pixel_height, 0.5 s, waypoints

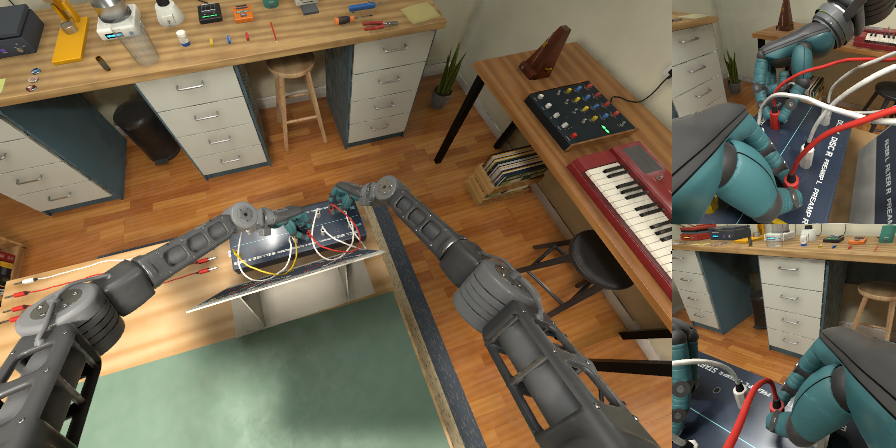R -10 765 412, -51 82 -27, -47 0 88, 1, tips 17 35 124, 17 57 124, 7 45 62, -11 43 56. L -86 769 327, 48 83 -30, -54 0 -84, 1, tips 17 -34 124, 16 -56 126, 7 -45 62, -10 -43 56. Base. Head 0 65. Camera 838, 0 91 42, 100 0 0

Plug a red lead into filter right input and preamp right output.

R332208075500500499499t502533484i505471484m500500500r500500499 L307233071500500501501t502465483i507534481m500500501r500501501 B500500500 E501500
